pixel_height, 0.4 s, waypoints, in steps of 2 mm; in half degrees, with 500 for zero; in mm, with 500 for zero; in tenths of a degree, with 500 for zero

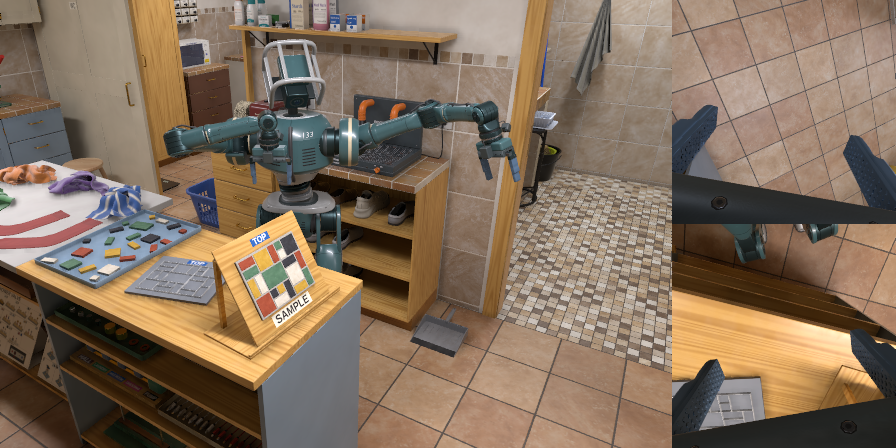R -223 641 1663, 1 100 0, 100 -1 -7, 110. L 520 573 1515, 34 93 -14, 43 -28 -86, 110. Base. Camera 1756, 0 44 90, 100 0 0

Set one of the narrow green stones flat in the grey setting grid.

R261185553504543493500 L501176592 B500500500
